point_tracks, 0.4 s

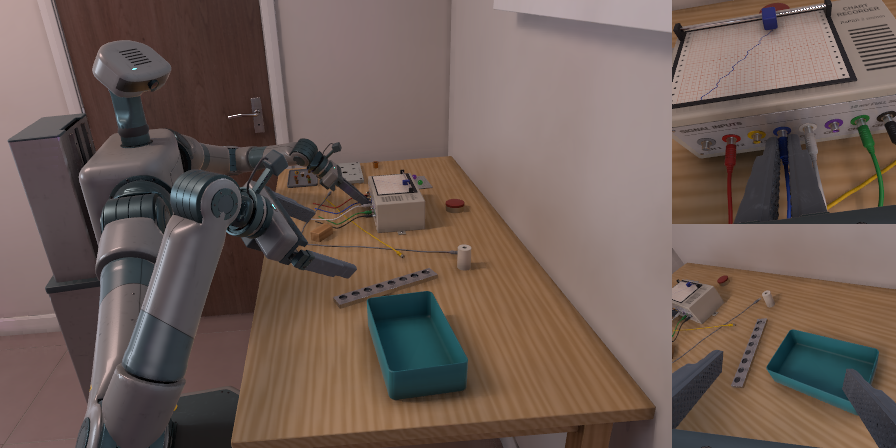R -17 29 870, 58 24 78, 50 65 -57, 128. L 94 -76 1719, 75 58 31, 4 42 -90, 10. Base. Camera 712, -7 -91 -42
0: (277.1, 223.6, 0.776)
1: (304.2, 212.2, 0.912)
2: (347.6, 271.5, 0.828)
10: (336.1, 178.1, 1.682)
11: (363.8, 201.9, 1.706)
12: (362.9, 198.4, 1.733)
base: (0.000, 0.000, 0.000)

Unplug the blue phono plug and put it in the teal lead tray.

0: (276.3, 223.6, 0.776)
1: (303.5, 212.1, 0.912)
2: (347.0, 271.4, 0.827)
10: (329.3, 178.5, 1.681)
11: (356.9, 201.8, 1.709)
12: (356.4, 199.5, 1.727)
